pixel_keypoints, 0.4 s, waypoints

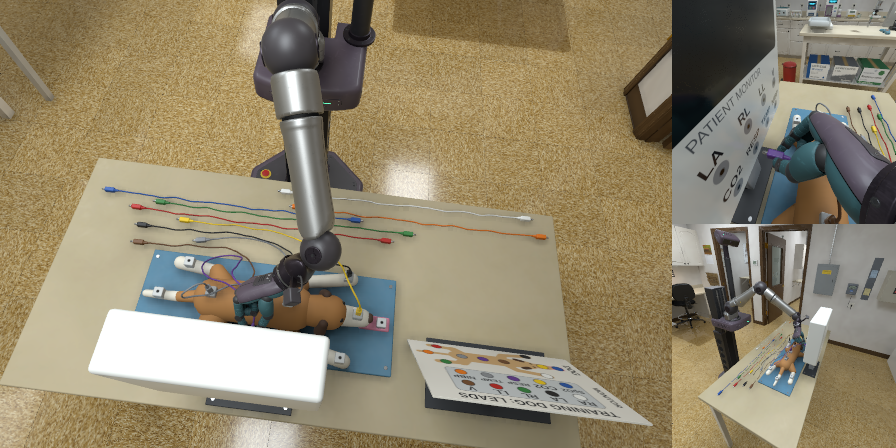R -173 213 859, -15 87 47, -98 -19 3, 2, tips 16 34 125, 16 57 126, 7 45 63, -11 43 56, -22 42 51. Base. Camera 1079, 5 -44 -90

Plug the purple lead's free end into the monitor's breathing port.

R418582499418655499410653499t501510497i502489496m500500500r501500500l500500500 B500500500
